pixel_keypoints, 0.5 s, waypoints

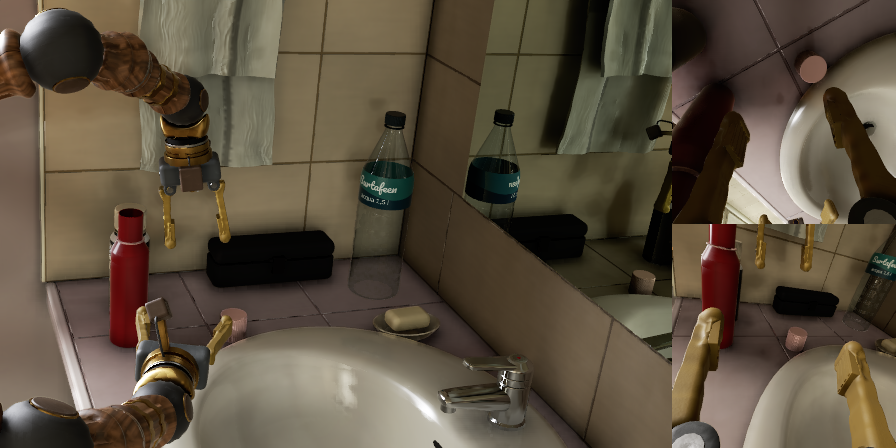R -202 133 1323, -1 -39 92, 99 12 6, 95. L -210 15 1504, 5 92 39, 98 -11 14, 65. Camera 790, 10 -92 -39

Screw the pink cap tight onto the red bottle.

R335718500305640500391654500 L405511530419603544379627513
